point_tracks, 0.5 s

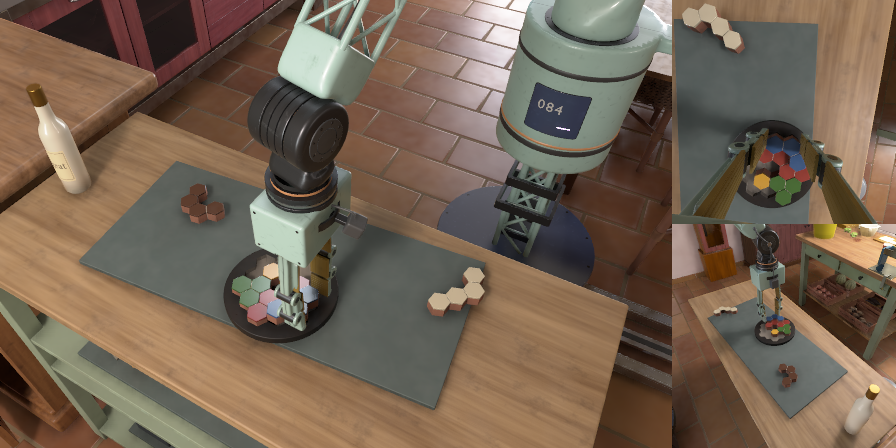R -44 117 877, 0 68 74, -51 63 -58, 62. Camera 787, 0 -68 -74
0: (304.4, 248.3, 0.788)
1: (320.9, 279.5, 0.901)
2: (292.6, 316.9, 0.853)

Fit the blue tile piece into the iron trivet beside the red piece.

0: (304.8, 253.8, 0.798)
1: (320.9, 284.6, 0.909)
2: (293.5, 320.4, 0.863)
